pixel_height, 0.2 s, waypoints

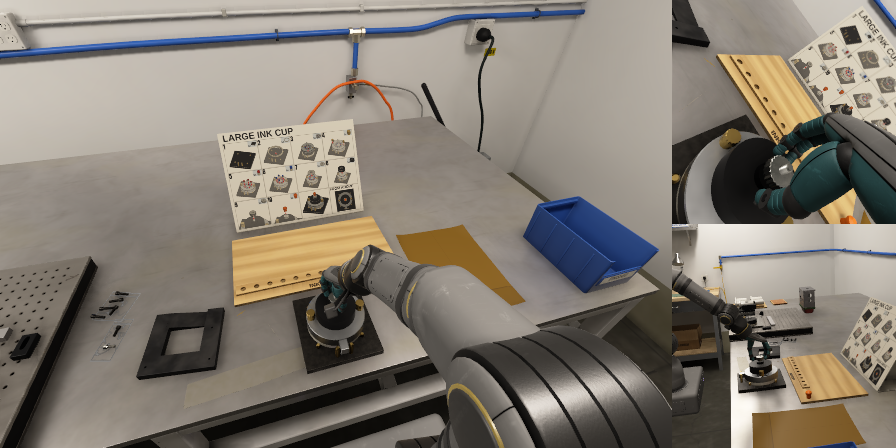R -1 554 404, 1 100 -1, -50 1 87, 36, tips 13 15 104, 20 64 105, 5 64 105. Base. Camera 661, 0 65 76, 100 0 0

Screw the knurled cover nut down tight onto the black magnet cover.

R335298107501445501501t500500500m500500500 B500500500
